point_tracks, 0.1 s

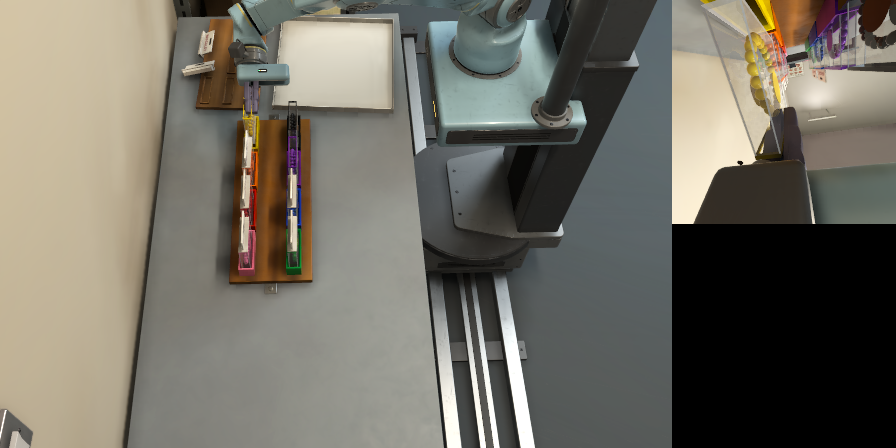R -171 -235 1510, 3 98 -21, 100 -2 2, 1. Base. Camera 1281, 0 -53 -85
0: (250.1, 51.5, 1.535)
1: (245.2, 106.7, 1.510)
2: (255.5, 106.5, 1.511)
base: (0.000, 0.000, 0.000)

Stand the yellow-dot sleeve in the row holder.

0: (250.4, 54.5, 1.541)
1: (245.8, 109.7, 1.516)
2: (255.6, 109.5, 1.517)
base: (0.000, 0.000, 0.001)
